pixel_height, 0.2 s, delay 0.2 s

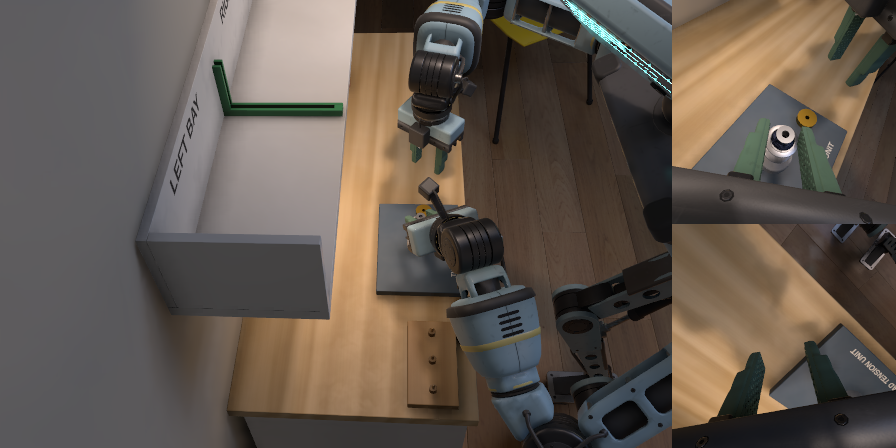R 118 935 879, 0 100 1, 77 0 -64, 41. L 92 923 731, -27 62 74, 94 1 33, 29. Base. Camera 1020, -5 78 62, 100 6 0

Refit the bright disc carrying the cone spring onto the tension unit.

R427160084 L420221090500500500495 B500500500
